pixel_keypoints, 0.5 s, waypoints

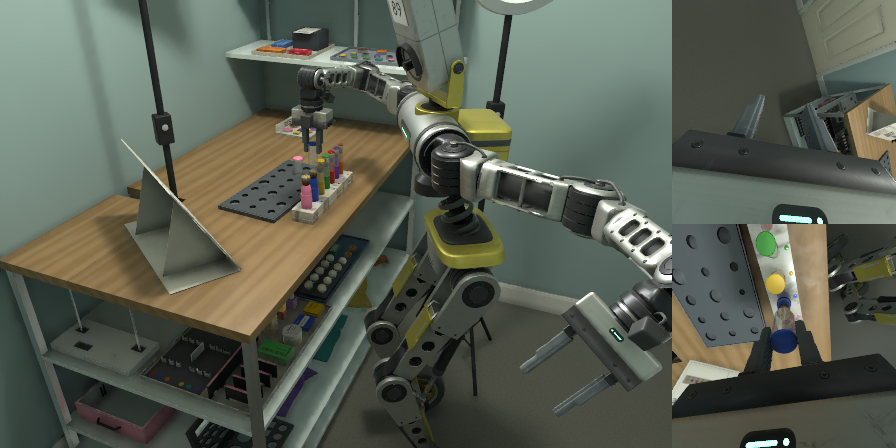R -69 -224 1617, 0 87 49, 92 19 -34, 29. L 267 205 689, -71 66 26, -50 -73 47, 50. Base. Camera 1606, 0 -87 -49

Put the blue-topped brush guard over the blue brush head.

R475342509473399505479401512 L788655500 B500500500
